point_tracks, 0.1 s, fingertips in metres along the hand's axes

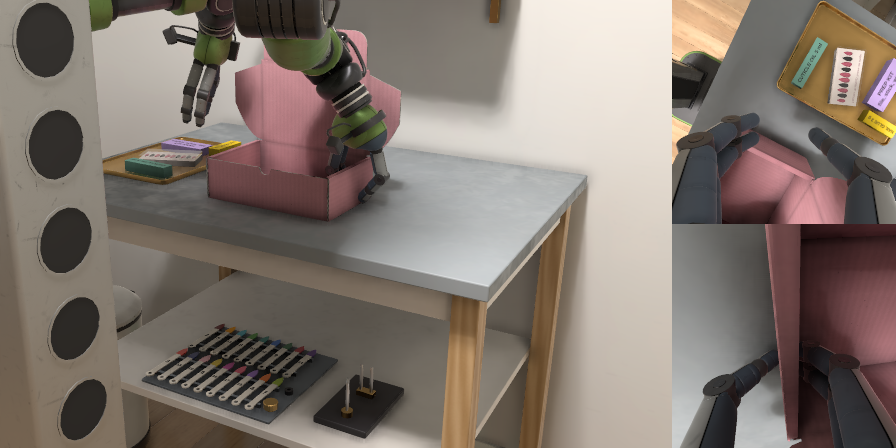R 34 -53 1303, -3 86 52, -89 -26 38, 4, tips 0 -12 145, 12 9 146, -12 9 145. L -235 -194 1358, -26 90 35, 9 -34 94, 53, tips 0 36 145, 12 -35 147, -12 -35 146. Base. Camera 1170, 2 -94 -34
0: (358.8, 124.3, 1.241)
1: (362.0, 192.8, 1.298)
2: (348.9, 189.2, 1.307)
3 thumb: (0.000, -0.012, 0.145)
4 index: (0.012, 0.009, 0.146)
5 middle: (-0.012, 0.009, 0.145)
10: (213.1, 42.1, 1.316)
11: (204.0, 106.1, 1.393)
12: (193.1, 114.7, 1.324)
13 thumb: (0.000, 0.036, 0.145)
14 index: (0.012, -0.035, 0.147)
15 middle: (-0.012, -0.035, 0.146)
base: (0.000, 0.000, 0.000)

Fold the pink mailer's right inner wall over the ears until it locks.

0: (358.2, 124.5, 1.242)
1: (360.4, 192.6, 1.301)
2: (349.6, 189.6, 1.308)
3 thumb: (0.000, 0.002, 0.139)
4 index: (0.012, 0.000, 0.142)
5 middle: (-0.012, -0.002, 0.141)
10: (212.6, 42.4, 1.318)
11: (203.7, 106.3, 1.395)
12: (192.7, 114.9, 1.325)
14 index: (0.012, -0.035, 0.146)
15 middle: (-0.012, -0.034, 0.147)
base: (0.000, 0.001, 0.000)
